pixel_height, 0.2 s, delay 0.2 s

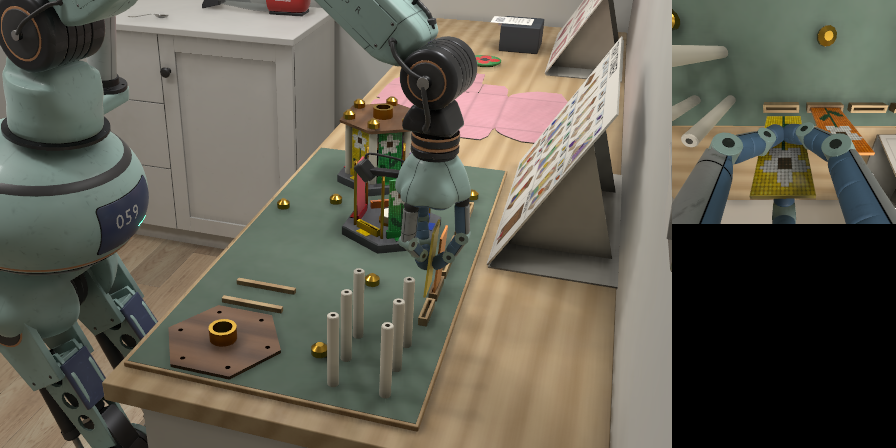R 123 535 924, 1 100 0, 74 -1 67, 1, tips 0 -8 146, 6 3 146, -9 5 146. Base. Camera 634, 0 46 89, 100 0 0

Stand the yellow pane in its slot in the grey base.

R411194161500478500499t500507496i490496495m512494493 B500500500
